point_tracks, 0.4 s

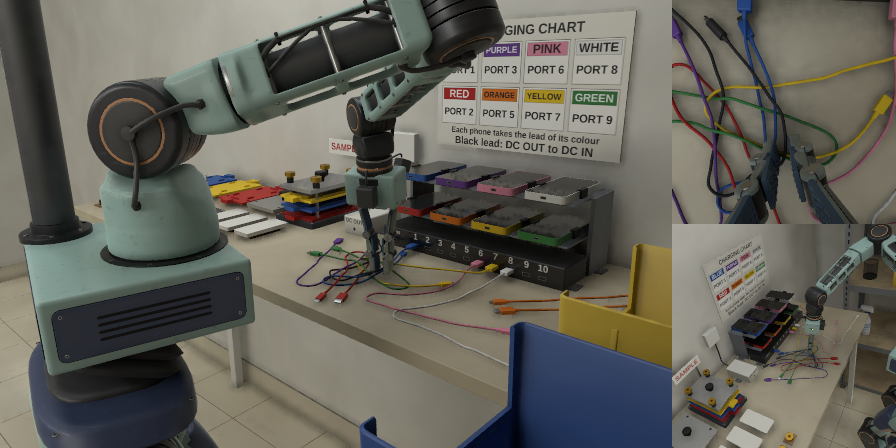R 85 70 1087, 9 91 40, 89 10 -44, 13. Base. Camera 417, -3 -96 -28
0: (376.2, 201.2, 1.040)
1: (372.1, 259.4, 1.095)
2: (388.6, 261.7, 1.080)
base: (0.000, 0.000, 0.000)

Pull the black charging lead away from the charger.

0: (376.7, 183.8, 1.066)
1: (370.7, 240.2, 1.126)
2: (389.6, 242.1, 1.112)
